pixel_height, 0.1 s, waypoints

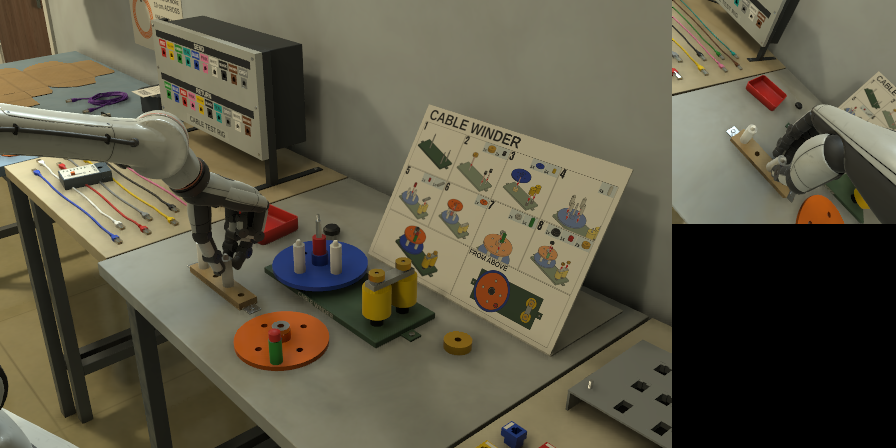R -203 635 1143, -1 100 0, 59 0 80, 10, tips 22 49 177, 34 81 178, 9 80 177, -15 61 79, -31 60 72. Base. Camera 700, -1 45 89, 100 2 0

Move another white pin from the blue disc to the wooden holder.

R225259065500500500502t500499500i500502500m500502500r500500500l501500500 B500500500
